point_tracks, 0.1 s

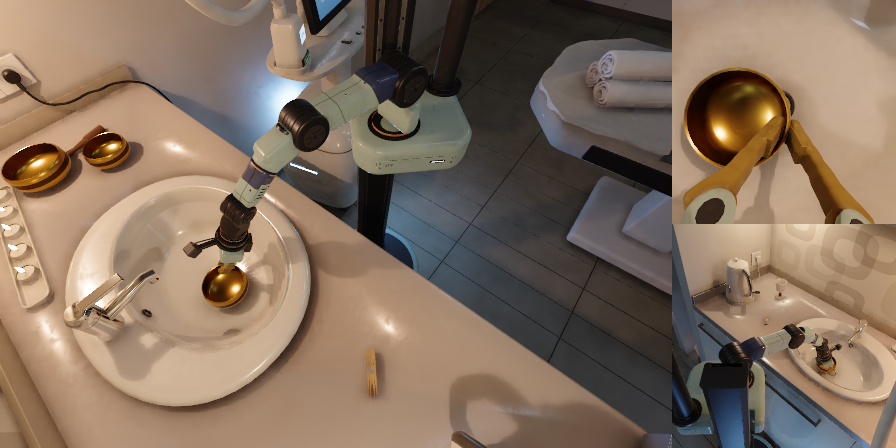R -272 102 777, -37 58 72, -27 -81 52, 2. Camera 1518, -5 -55 -84
0: (230.5, 238.0, 0.690)
1: (224.5, 268.7, 0.771)
2: (223.7, 260.8, 0.782)

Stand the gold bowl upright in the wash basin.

0: (231.3, 238.1, 0.693)
1: (225.2, 268.7, 0.774)
2: (224.6, 261.5, 0.785)
